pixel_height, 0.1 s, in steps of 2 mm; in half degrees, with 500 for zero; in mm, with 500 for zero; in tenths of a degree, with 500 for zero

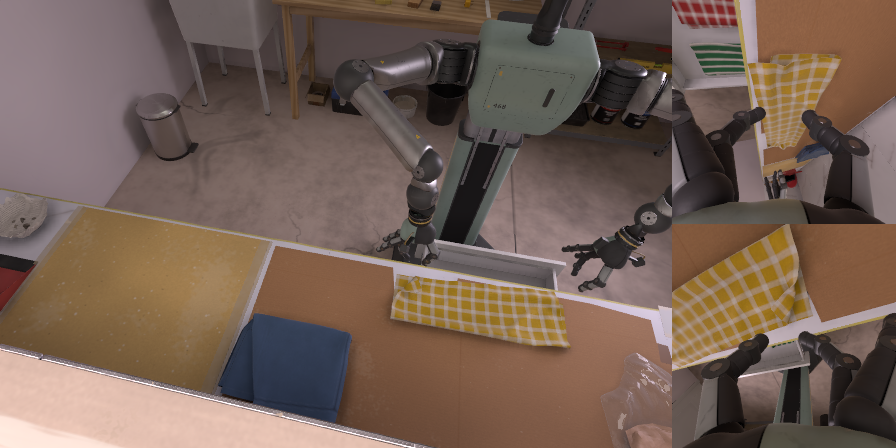R 230 990 639, 7 99 -15, -88 13 46, 34, tips 0 -27 145, 23 103 129, 0 25 146, -23 102 130. L 672 995 576, -42 88 -21, -14 -29 -95, 42, tips 0 31 145, 23 -103 129, 0 -29 147, -23 -103 129. Base. Camera 1979, 0 79 61, 100 -1 0

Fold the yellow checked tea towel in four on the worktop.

R415257494500500500499t500500500i500500500m500501500r500500500 L579277490497503499514t500507500i500500500m500493500r500500500 B500500500
